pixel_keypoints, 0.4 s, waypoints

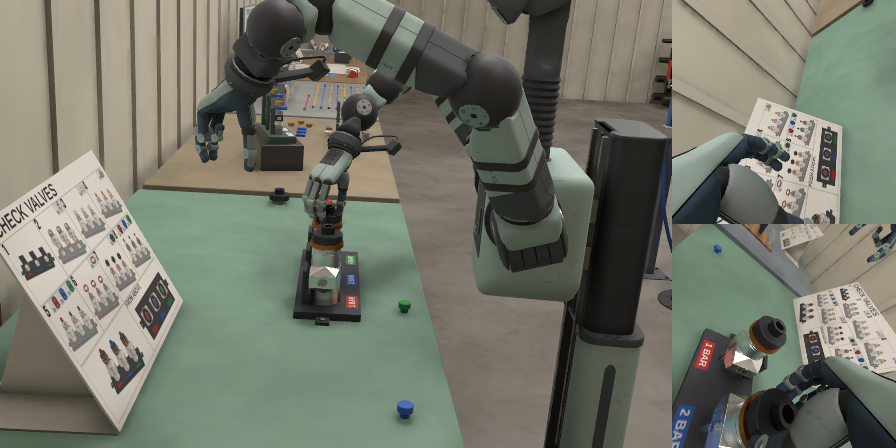R -12 -20 1455, -6 95 29, -58 21 -79, 45, tips 13 9 104, 17 67 105, 4 68 105, -11 62 102. L -145 -89 1065, -4 96 29, 76 22 -62, 66, tips 13 0 105, 20 -79 106, 5 -78 106, -8 -34 55. Base. Camera 547, 5 -96 -29

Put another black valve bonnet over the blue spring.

R494387499504483483477483515t500512499i499494500m499495499r501497499 L393266500413408501372393498t500500500i500500500m500500500r500500500 B500500499
